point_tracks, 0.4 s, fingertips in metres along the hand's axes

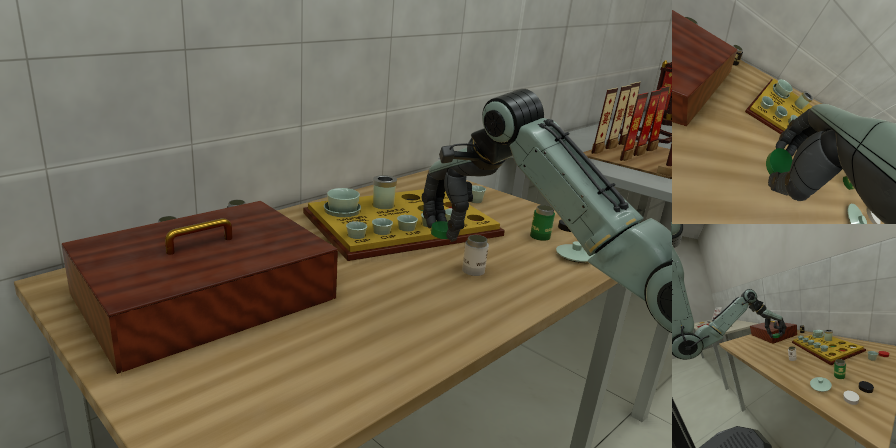R 198 1 1068, -4 91 41, -31 -40 86, 38, tips 19 26 148, 31 82 150, 8 83 150, -14 51 68. Base. Camera 555, 3 -92 -40
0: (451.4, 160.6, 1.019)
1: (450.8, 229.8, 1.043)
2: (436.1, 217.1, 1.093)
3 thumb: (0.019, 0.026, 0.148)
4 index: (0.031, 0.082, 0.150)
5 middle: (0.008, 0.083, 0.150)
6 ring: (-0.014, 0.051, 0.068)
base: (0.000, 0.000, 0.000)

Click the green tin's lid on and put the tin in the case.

0: (479.3, 147.5, 1.087)
1: (475.8, 211.2, 1.118)
2: (466.2, 202.6, 1.155)
3 thumb: (0.023, 0.063, 0.137)
4 index: (0.028, 0.063, 0.145)
5 middle: (0.008, 0.065, 0.143)
